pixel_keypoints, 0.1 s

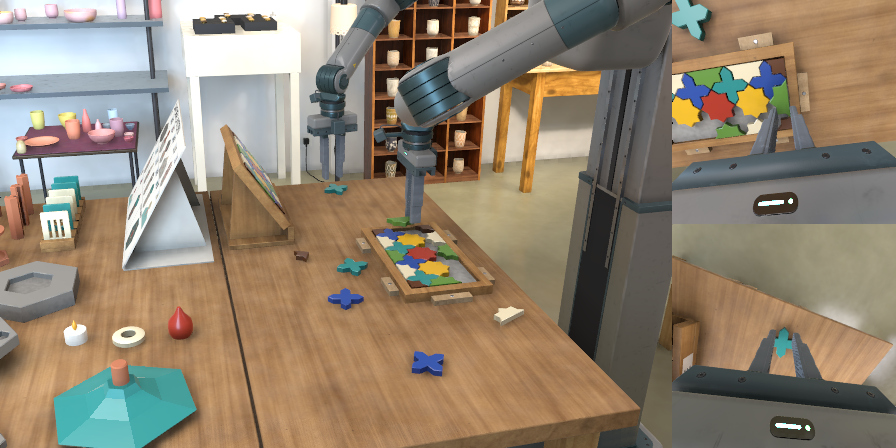R -10 -140 1938, 0 92 40, 90 -17 40, 31. L 179 -21 1634, -1 92 40, -23 -39 89, 23. Base. Camera 683, 1 -92 -40

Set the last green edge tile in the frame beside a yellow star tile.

R495361500 L578413500574484494577489507 B500500500
